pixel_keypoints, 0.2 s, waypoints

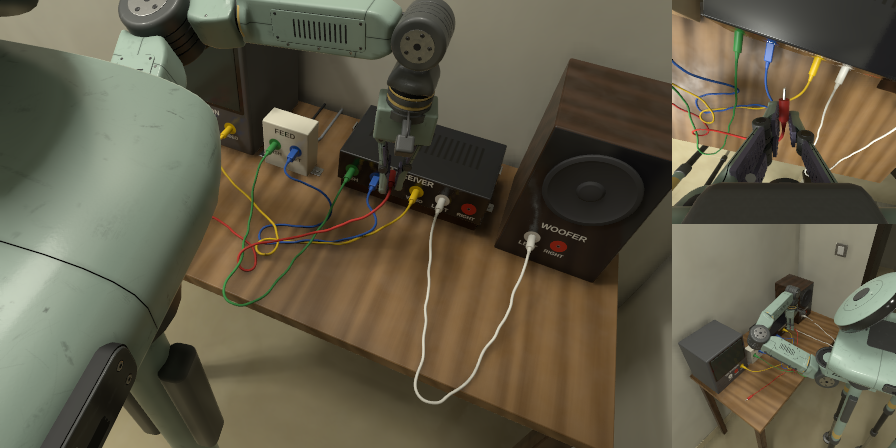R 91 -75 764, -7 65 76, 99 15 -4, 11. Base. Camera 1447, 6 -66 -75

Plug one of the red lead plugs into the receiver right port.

R603364517580448516592451515
